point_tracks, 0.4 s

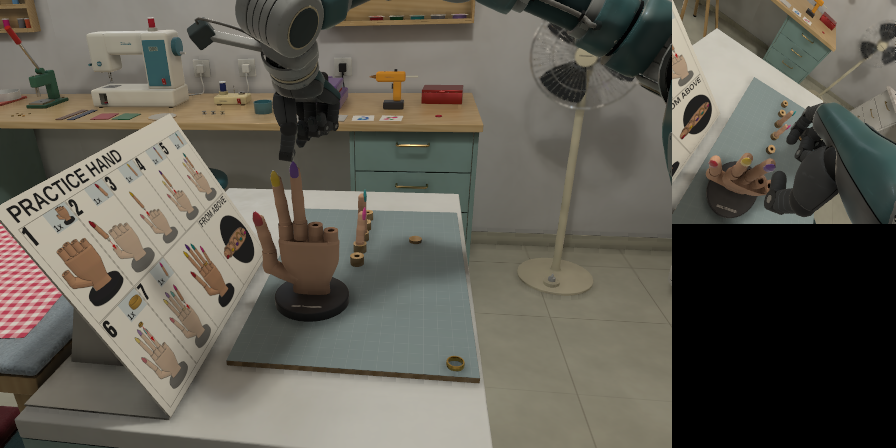R -54 -96 755, -2 89 45, 22 -44 87, 22, tips 17 21 106, 17 72 107, 7 44 74, -10 40 66, -22 40 59. Base. Camera 1290, -3 -91 -42
0: (294.5, 66.2, 0.701)
1: (291.6, 159.3, 0.737)
2: (300.1, 149.4, 0.773)
3: (0.017, 0.021, 0.106)
4: (0.017, 0.072, 0.107)
5: (0.007, 0.044, 0.074)
6: (-0.010, 0.040, 0.066)
7: (-0.022, 0.040, 0.059)
base: (0.000, 0.000, 0.000)

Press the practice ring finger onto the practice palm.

0: (310.0, 51.8, 0.732)
1: (309.3, 142.2, 0.766)
2: (308.7, 133.8, 0.803)
4: (0.016, 0.072, 0.107)
7: (-0.021, 0.040, 0.059)
